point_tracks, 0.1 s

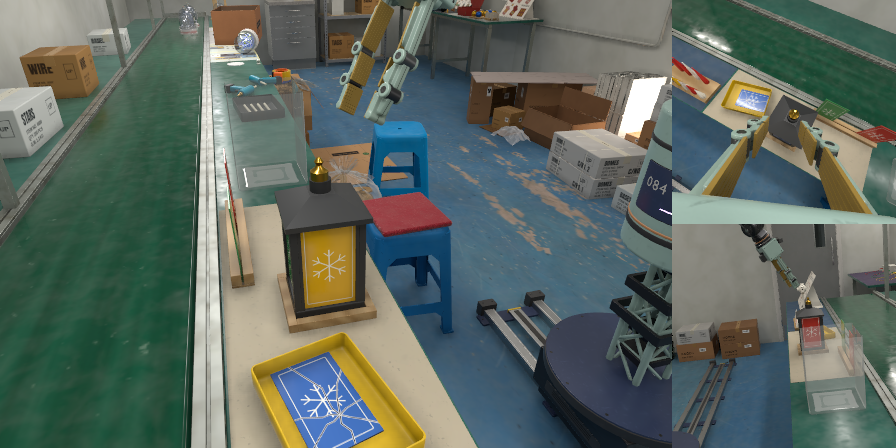R 44 -187 708, -39 91 18, -57 -38 73, 60. Base. Camera 551, -2 -87 -49
0: (395.7, 23.3, 0.687)
1: (380.5, 105.7, 0.679)
2: (348.2, 95.6, 0.737)
base: (0.000, 0.000, 0.000)

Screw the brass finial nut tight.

0: (403.3, 22.8, 0.692)
1: (386.8, 103.0, 0.679)
2: (353.3, 93.5, 0.737)
